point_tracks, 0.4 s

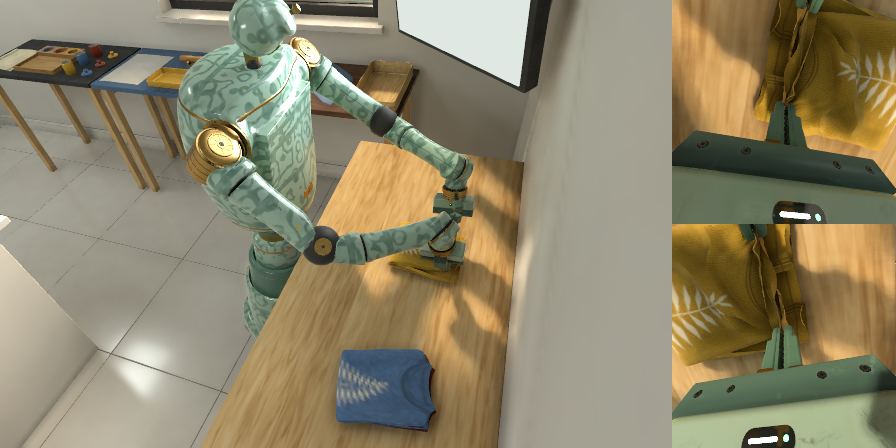R 306 117 1219, 26 49 83, 92 14 -37, 3. L 347 29 1304, 6 88 46, -93 -11 34, 3. Base. Camera 1015, -9 -70 -71
0: (441.4, 245.4, 1.119)
1: (439.8, 263.9, 1.223)
2: (448.3, 265.3, 1.215)
10: (453.3, 196.2, 1.249)
11: (446.7, 232.3, 1.308)
12: (454.5, 233.2, 1.301)
base: (0.000, 0.000, 0.000)

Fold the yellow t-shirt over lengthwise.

0: (442.0, 245.9, 1.120)
1: (440.6, 264.4, 1.224)
2: (448.2, 265.7, 1.216)
10: (453.3, 197.0, 1.251)
11: (447.0, 233.0, 1.310)
12: (454.4, 233.8, 1.303)
